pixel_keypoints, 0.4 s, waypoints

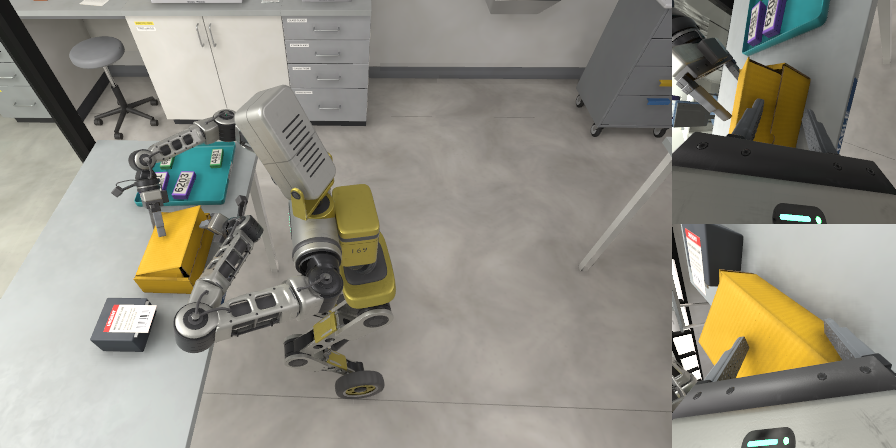R -529 18 1243, 15 97 20, -49 -10 86, 106. L -363 18 1225, -66 1 75, 66 49 57, 55. Base. Camera 1049, -2 -62 -78

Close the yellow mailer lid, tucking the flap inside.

R315451502327512506322505500 L377478446364491440357486466 B500500500
